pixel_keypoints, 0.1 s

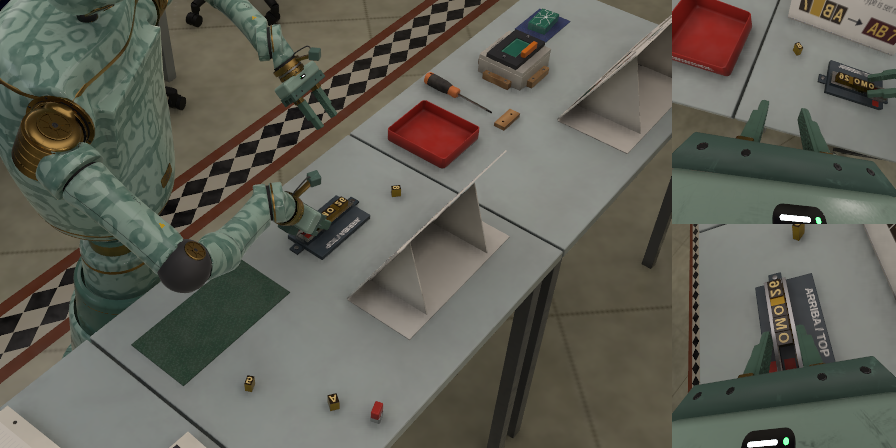R -39 -9 2003, 44 15 89, 76 46 -46, 34. L -26 -243 2128, 58 78 21, -58 59 -56, 42. Base. Camera 1474, -1 -69 -72

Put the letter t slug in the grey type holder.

R453474496472479496490496496 L454283494477358496492336496 B500500500
